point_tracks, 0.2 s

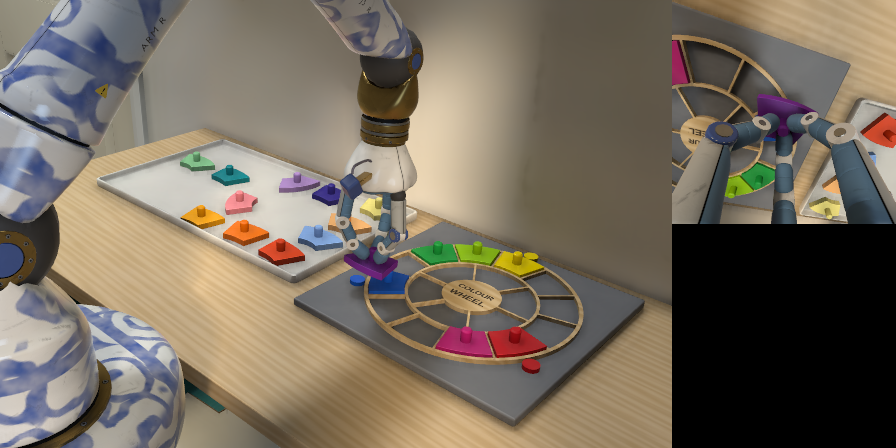R 49 33 971, -6 92 40, -56 -36 75, 9, tips 0 -14 147, 11 6 146, -11 6 146. Base. Camera 543, 3 -90 -44
0: (380.7, 161.0, 0.923)
1: (379.4, 252.3, 0.960)
2: (366.1, 243.6, 0.982)
3: (0.000, -0.014, 0.147)
4: (0.011, 0.006, 0.146)
5: (-0.011, 0.006, 0.146)
base: (0.000, 0.000, 0.000)

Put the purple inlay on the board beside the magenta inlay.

0: (410.3, 177.2, 0.881)
1: (404.7, 271.2, 0.919)
2: (394.8, 264.9, 0.934)
3: (0.000, -0.009, 0.144)
4: (0.006, 0.003, 0.144)
5: (-0.006, 0.003, 0.144)
